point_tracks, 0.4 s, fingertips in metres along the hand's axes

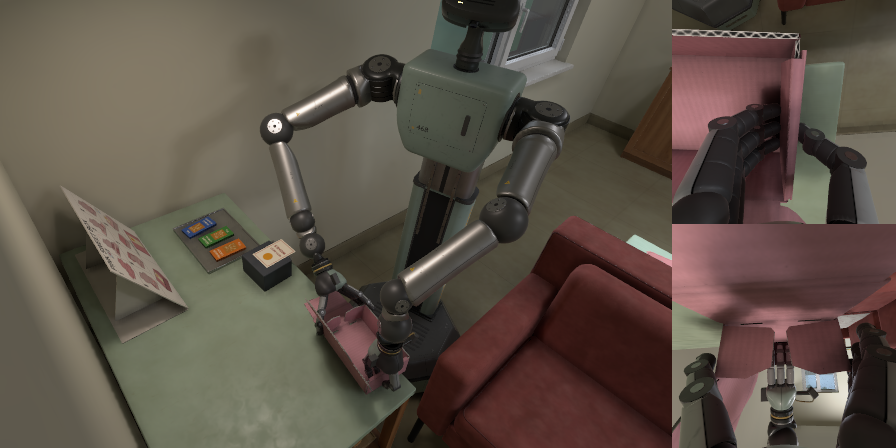R 28 273 1219, 42 90 -13, 82 -32 47, 126, tips 0 -88 138, 23 85 141, 0 84 142, -23 81 143. L 119 400 1106, -5 74 67, 50 60 -63, 13, tips 0 19 142, 23 -12 145, 0 -11 145, -23 -10 145. Base. Camera 1824, 7 -75 -65
0: (327.3, 279.7, 1.234)
1: (323.4, 329.1, 1.184)
2: (364.8, 307.5, 1.253)
3 thumb: (0.000, -0.088, 0.138)
4 index: (0.023, 0.085, 0.141)
5 middle: (0.000, 0.084, 0.142)
6 ring: (-0.023, 0.081, 0.143)
10: (386.8, 351.3, 1.026)
11: (384.1, 381.5, 1.096)
12: (377.0, 371.2, 1.116)
13 thumb: (0.000, 0.019, 0.142)
14 index: (0.023, -0.012, 0.145)
15 middle: (0.000, -0.011, 0.145)
16 ring: (-0.023, -0.010, 0.145)
base: (0.000, 0.000, 0.000)

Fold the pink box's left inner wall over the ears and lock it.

0: (326.4, 279.6, 1.234)
1: (322.5, 328.9, 1.184)
2: (363.9, 307.4, 1.253)
4 index: (0.023, 0.085, 0.142)
6 ring: (-0.023, 0.081, 0.144)
10: (386.8, 351.3, 1.026)
11: (384.0, 381.3, 1.096)
12: (377.2, 371.4, 1.116)
13 thumb: (0.000, 0.017, 0.142)
14 index: (0.023, -0.010, 0.145)
16 ring: (-0.023, -0.009, 0.145)
